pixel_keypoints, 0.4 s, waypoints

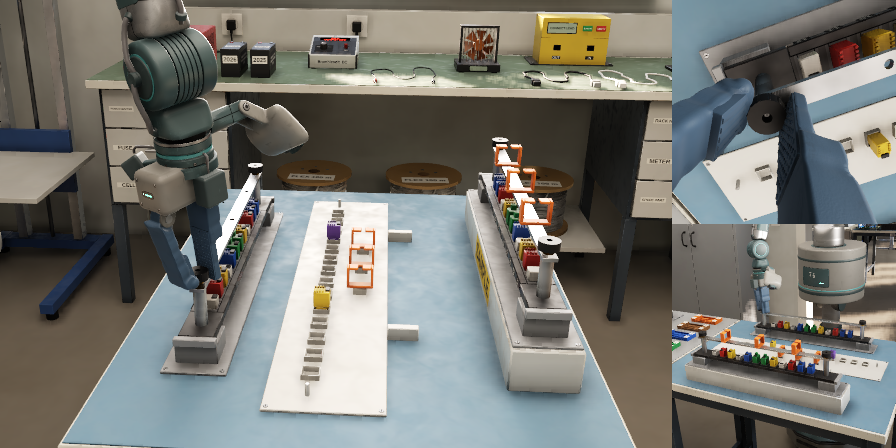R -159 55 922, 7 88 46, 62 -40 68, 22. Base. Camera 504, 1 -93 -38

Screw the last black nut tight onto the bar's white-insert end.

R354431504358574507387566478 B500500500
